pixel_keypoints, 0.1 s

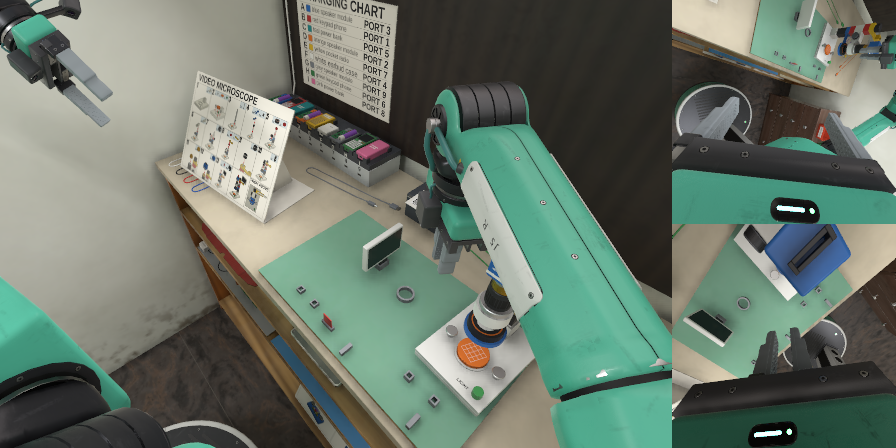R 150 48 505, 4 73 69, 8 68 -73, 16. L -377 -189 578, 63 69 34, 55 -9 -83, 110. Camera 651, -3 -73 -68

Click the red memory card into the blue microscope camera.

R593470559574549550590578550 L197226500266298499265343500
